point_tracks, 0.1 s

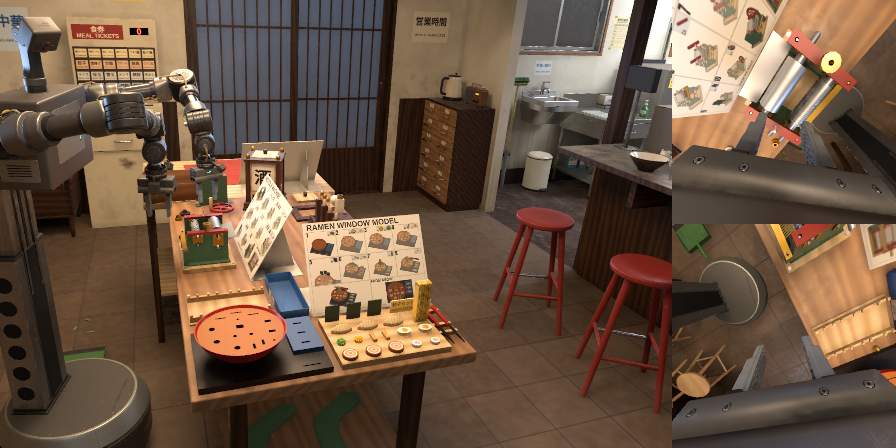R -571 -37 1764, -5 92 39, 100 3 7, 49. L -478 -98 2032, -4 92 38, -77 21 -60, 47. Base. Camera 941, 4 -92 -38
0: (155.6, 176.2, 1.717)
1: (147.6, 211.2, 1.762)
2: (169.4, 211.8, 1.766)
10: (205.0, 165.7, 1.986)
11: (198.3, 198.5, 2.011)
12: (214.8, 195.1, 2.052)
base: (0.000, 0.000, 0.000)

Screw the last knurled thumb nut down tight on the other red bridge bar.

0: (155.6, 176.2, 1.717)
1: (147.6, 211.3, 1.761)
2: (169.4, 211.9, 1.766)
10: (206.1, 165.4, 2.051)
11: (201.9, 198.0, 2.068)
12: (213.3, 193.1, 2.124)
